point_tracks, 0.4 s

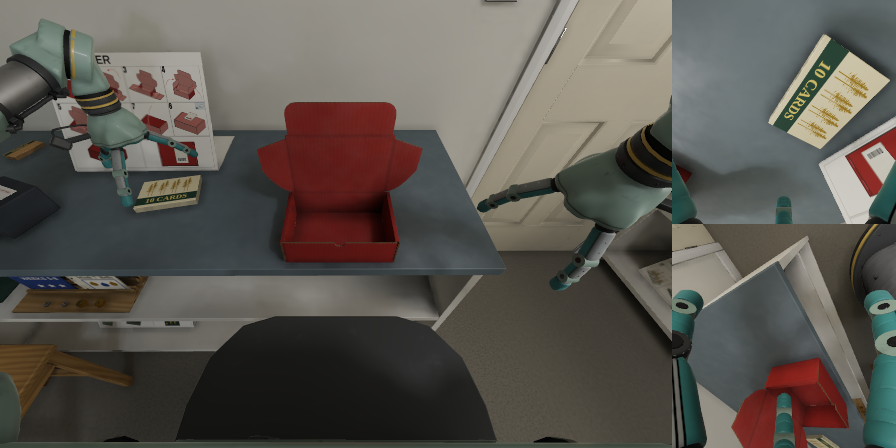R 309 7 388, 0 44 90, -87 45 -22, 142, tips 0 -82 147, 71 41 147, -71 41 147. L -429 -108 583, 3 71 70, -95 -19 23, 142, tips 0 109 127, 96 -55 128, -95 -55 129. Base. Head 0 49. Camera 1272, 0 -66 -75
0: (616.6, 181.1, 0.280)
1: (573.9, 204.2, 0.406)
2: (500.0, 253.0, 0.370)
3: (0.000, -0.082, 0.147)
4: (0.071, 0.041, 0.147)
5: (-0.071, 0.041, 0.147)
10: (113.6, 124.3, 0.499)
11: (120.3, 170.8, 0.602)
12: (175.9, 181.3, 0.565)
13: (0.000, 0.109, 0.127)
14: (0.096, -0.055, 0.128)
15: (-0.095, -0.055, 0.129)
base: (0.000, 0.000, 0.000)
head: (0.001, 0.849)

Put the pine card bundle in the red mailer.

0: (616.6, 181.1, 0.280)
1: (573.8, 204.3, 0.406)
2: (499.9, 252.9, 0.370)
3: (0.000, -0.083, 0.146)
4: (0.071, 0.042, 0.147)
10: (121.8, 136.5, 0.525)
11: (126.2, 178.6, 0.628)
12: (180.1, 190.0, 0.591)
13: (0.000, 0.109, 0.126)
15: (-0.095, -0.055, 0.128)
